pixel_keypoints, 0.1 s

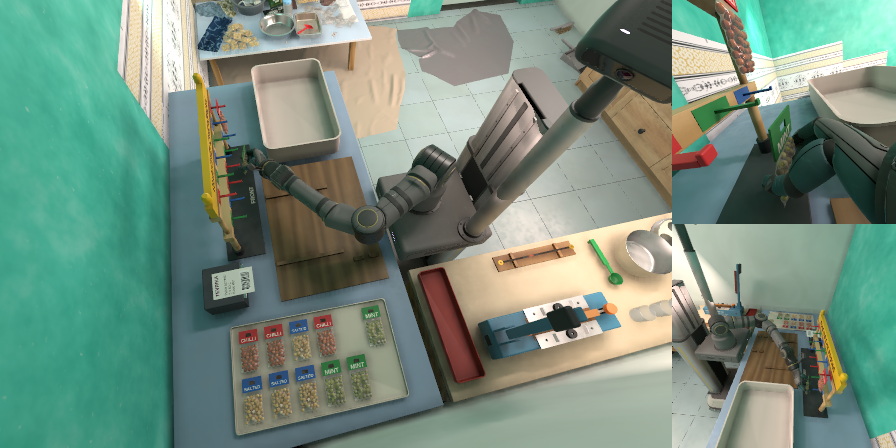R -325 -214 1141, -87 16 48, 7 -91 42, 20, tips 13 16 104, 13 60 105, 5 36 59. Base. Camera 1001, 3 -44 -90

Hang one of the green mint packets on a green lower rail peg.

R432384485407409491407398487t500503500i500498500m500500500
